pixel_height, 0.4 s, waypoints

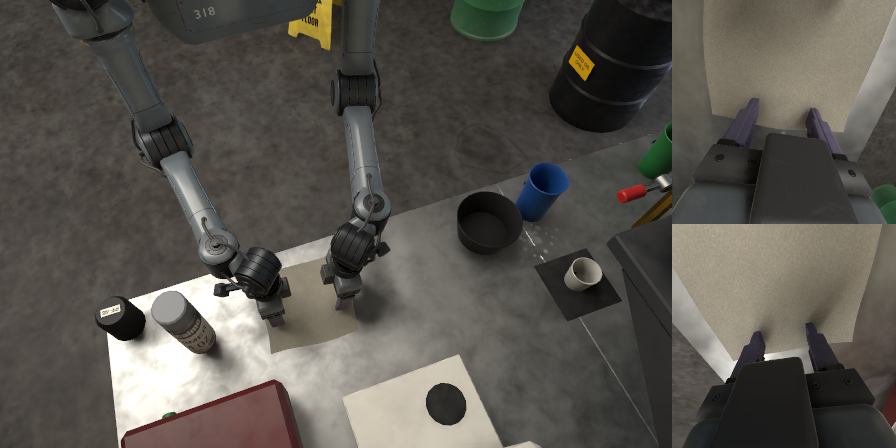R -168 1002 350, 0 100 0, 28 0 -96, 59. L -27 1000 390, -17 98 -5, -28 0 96, 68. Base. Camera 1016, -3 87 49, 100 3 0

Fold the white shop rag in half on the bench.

R274308011500500500484 L337290012500500500480 B500500500
